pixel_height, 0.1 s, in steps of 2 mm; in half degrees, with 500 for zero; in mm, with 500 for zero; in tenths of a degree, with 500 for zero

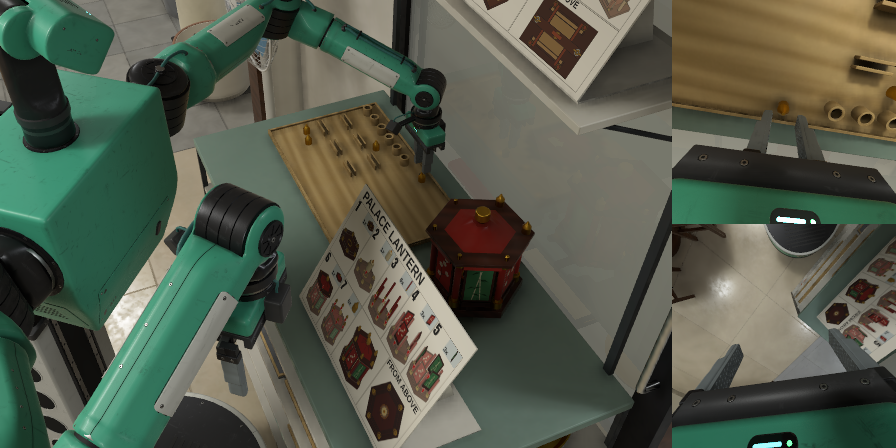R -111 756 562, 0 100 0, 31 0 95, 110. L 183 1161 1392, 0 100 0, -38 0 93, 30. Base. Camera 2064, -1 70 72, 100 2 0

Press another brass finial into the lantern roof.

R257345654500500500500 L421168443 B500500500
